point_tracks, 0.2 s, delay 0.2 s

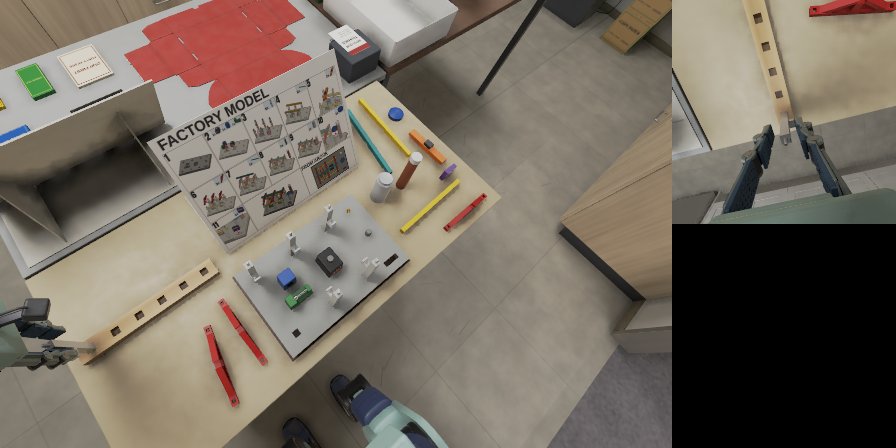R -475 204 539, -11 40 91, 64 73 -24, 38. Base. Camera 741, 10 -39 -92
0: (-6.7, 338.7, 0.430)
1: (47.7, 329.6, 0.546)
2: (62.4, 357.6, 0.532)
base: (0.000, 0.000, 0.000)

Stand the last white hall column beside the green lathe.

0: (-6.5, 339.0, 0.429)
1: (52.5, 338.8, 0.541)
2: (57.6, 348.5, 0.536)
